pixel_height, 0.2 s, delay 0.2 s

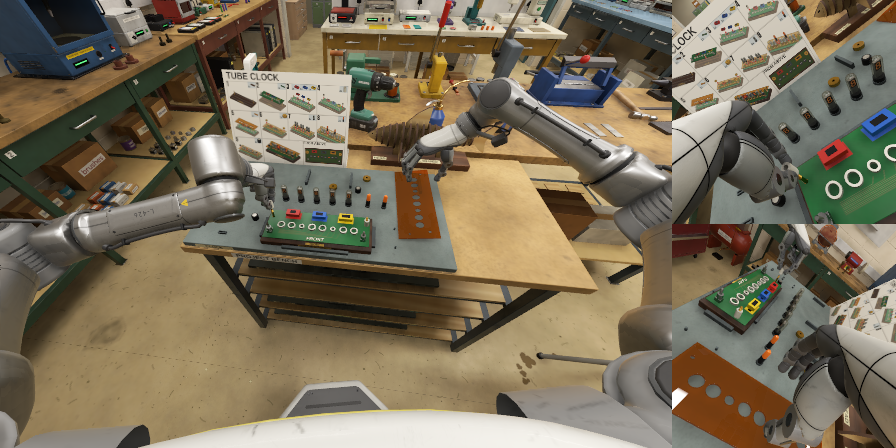R 247 429 534, 0 100 0, -99 0 12, 61, tips 12 12 134, 25 89 135, 6 90 135, -11 91 131. L -178 451 456, 0 100 1, -12 1 -99, 0, tips 17 -40 134, 18 -63 135, 7 -48 68, -12 -47 60. Base. Head -4 50. Camera 555, 0 77 64, 100 0 0

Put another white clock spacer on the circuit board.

R422176125500500500499t500500500i500500500m500500500r500500500 L268202099503499501500t502484494i502516494m500501500r500501500 B500500500
